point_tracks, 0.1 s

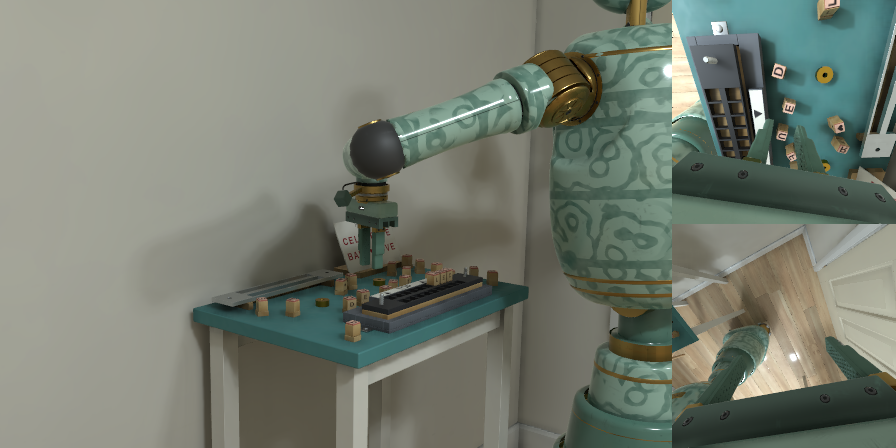R 728 -249 2025, -1 98 17, 78 -10 62, 110. L 69 72 1622, 0 99 17, -56 -14 81, 30. Base. Camera 438, 1 -99 -17
0: (635.3, 71.7, 2.004)
1: (616.8, 122.2, 1.985)
2: (646.5, 120.8, 2.065)
10: (370.5, 199.2, 1.602)
11: (362.6, 257.5, 1.642)
12: (377.8, 262.0, 1.602)
base: (0.000, 0.000, 0.000)

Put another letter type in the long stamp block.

0: (635.3, 71.7, 2.004)
1: (616.8, 122.3, 1.985)
2: (646.5, 120.8, 2.065)
10: (363.5, 212.8, 1.603)
11: (355.6, 270.7, 1.644)
12: (369.8, 275.7, 1.603)
